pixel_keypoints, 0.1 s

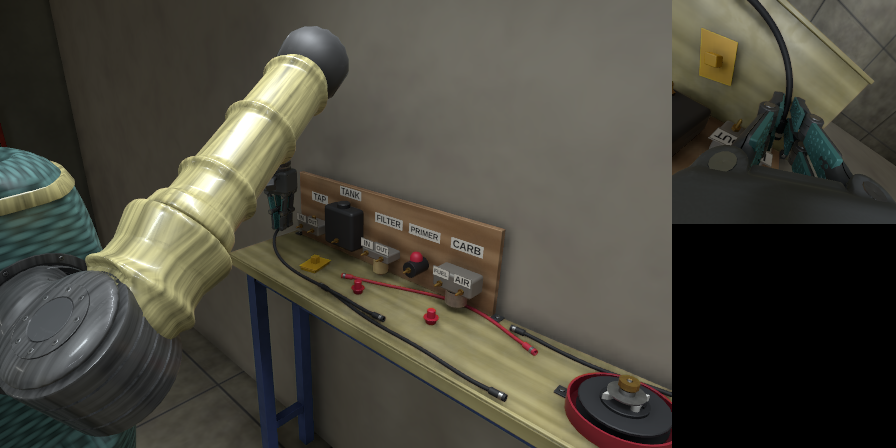R -147 -7 1317, 2 93 35, -87 -16 47, 12. Camera 565, -2 -93 -36

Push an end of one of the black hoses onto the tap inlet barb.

R443439505447503506443500504
